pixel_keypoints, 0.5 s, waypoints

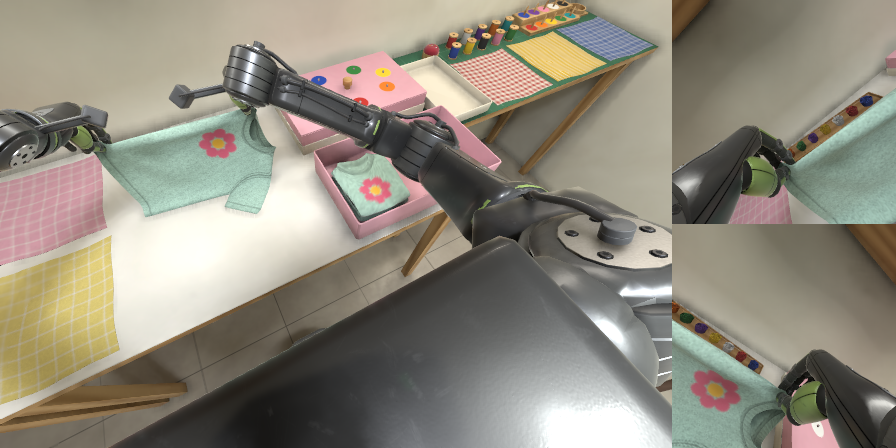R -195 -248 584, -12 25 96, -37 -91 19, 0, tips 14 45 121, 16 60 125, 3 58 125, -12 54 122, -28 55 109. L -461 -149 530, -12 27 95, 38 90 -21, 0, tips 14 -49 121, 26 -54 125, 4 -57 125, -12 -52 122, -28 -54 109. Base. Head -27 60. Camera 569, 0 -49 -87

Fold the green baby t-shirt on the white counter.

R384214402400295427396282423t506530482i503479491m501490495r500501500l500500500 L176283377243358411239343407t506472483i493518491m501511495r500499500l500500500 B500500500
